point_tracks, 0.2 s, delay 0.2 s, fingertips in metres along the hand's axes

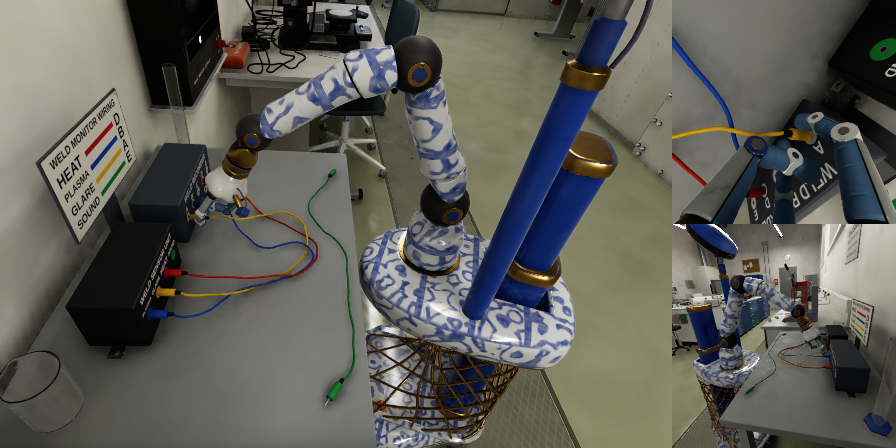R -293 -16 900, -53 66 54, -85 -38 -37, 33, tips 0 28 102, 20 11 147, -20 11 147. Base. Camera 650, 7 -76 -65
0: (228.5, 179.2, 0.835)
1: (219.8, 220.7, 0.909)
2: (197.7, 211.9, 0.890)
3 thumb: (0.000, 0.028, 0.102)
4 index: (0.020, 0.011, 0.147)
5 middle: (-0.020, 0.011, 0.147)
base: (0.000, 0.000, 0.000)

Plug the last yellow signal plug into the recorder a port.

0: (228.0, 178.8, 0.835)
1: (217.1, 219.4, 0.907)
2: (200.2, 212.7, 0.892)
4 index: (0.011, 0.006, 0.146)
5 middle: (-0.011, 0.006, 0.146)
